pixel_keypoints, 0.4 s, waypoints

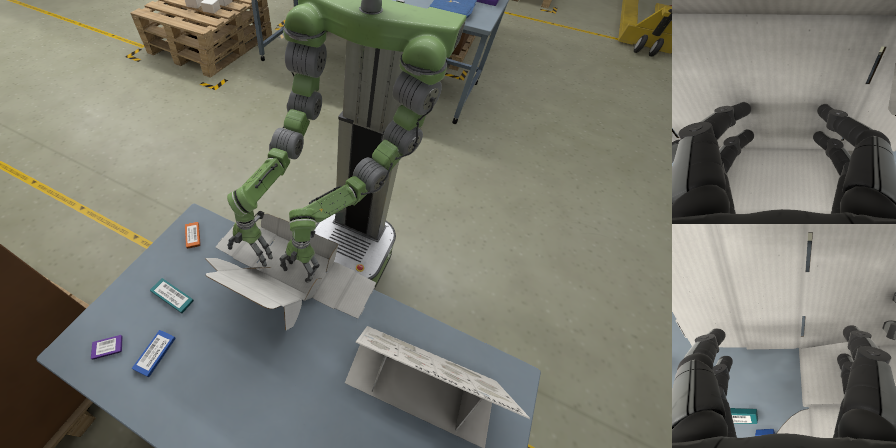R -311 99 1296, -8 68 73, 89 38 -25, 126, tips 19 -74 146, 18 74 147, -18 74 147, -18 -74 147. L -133 166 1288, -11 70 70, 88 40 -26, 74, tips 18 45 147, 18 -45 146, -18 -45 147, -18 45 147. Base. Camera 1959, 2 -59 -80

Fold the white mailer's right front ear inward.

R404482460392505466426530465t500500500i500501500m500500500r500500500 L464538512476580509450561513t500504500i500488501m500500500 B500500500
